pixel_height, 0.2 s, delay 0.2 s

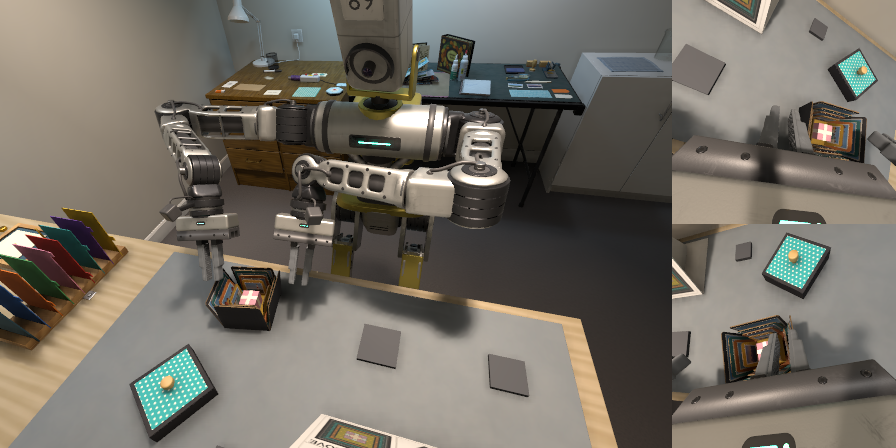R -286 504 414, 1 80 -61, -99 8 10, 14. L -108 504 395, -19 78 -59, -98 -17 9, 14. Base. Camera 634, -5 68 73, 100 7 0

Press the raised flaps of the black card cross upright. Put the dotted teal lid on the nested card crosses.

R191274126499501489500 L289278125500500501500 B500500500
